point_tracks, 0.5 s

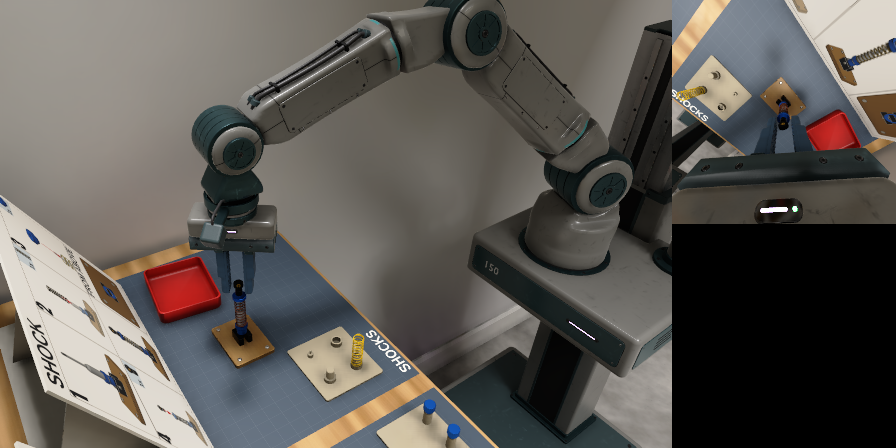R -139 84 834, -4 82 57, -100 -4 -1, 21. Base. Camera 1517, 4 -82 -57
0: (231.7, 211.3, 0.766)
1: (251.1, 282.5, 0.834)
2: (222.4, 281.4, 0.834)
base: (0.000, 0.000, 0.000)

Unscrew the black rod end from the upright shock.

0: (232.1, 211.4, 0.765)
1: (242.4, 290.4, 0.819)
2: (231.8, 273.6, 0.848)
